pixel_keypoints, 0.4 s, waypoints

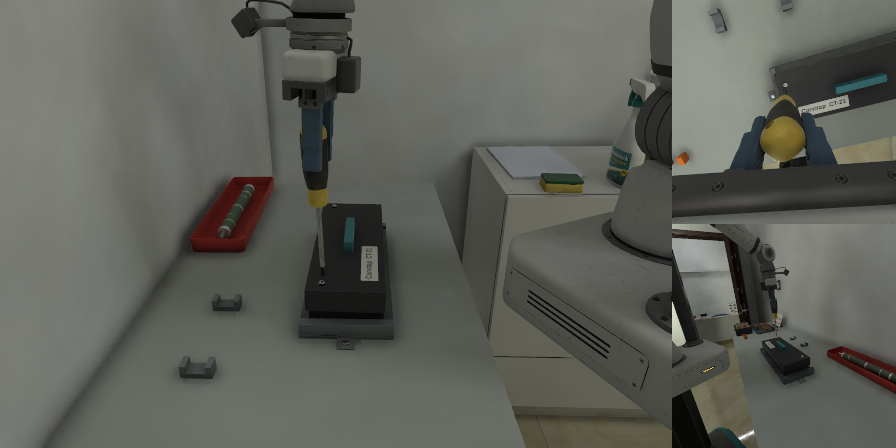R -21 -82 581, -2 91 42, 25 -40 88, 33. Base. Camera 422, -2 -90 -43

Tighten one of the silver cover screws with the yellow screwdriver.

R480251510474415517484400502
